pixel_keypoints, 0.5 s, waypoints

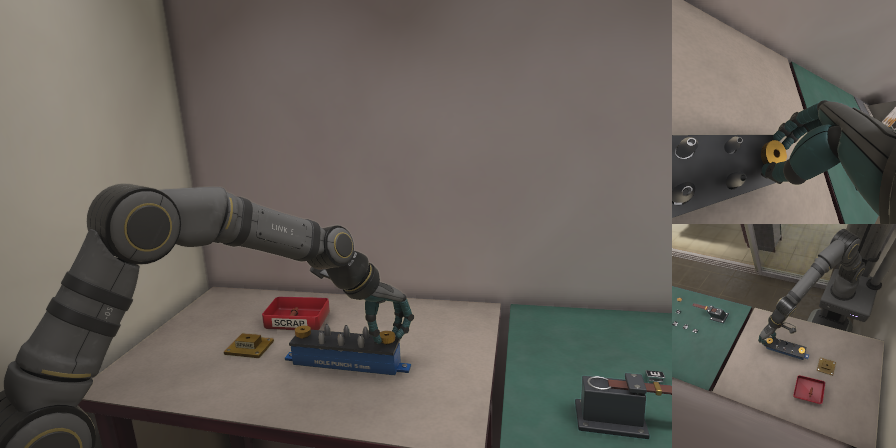R 93 193 976, 8 96 28, 89 -20 41, 27, tips 11 17 105, 20 57 105, 5 56 105. Camera 534, -8 -96 -28

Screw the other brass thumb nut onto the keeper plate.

R553558529546658521566642536t501499499i500507500m500507500
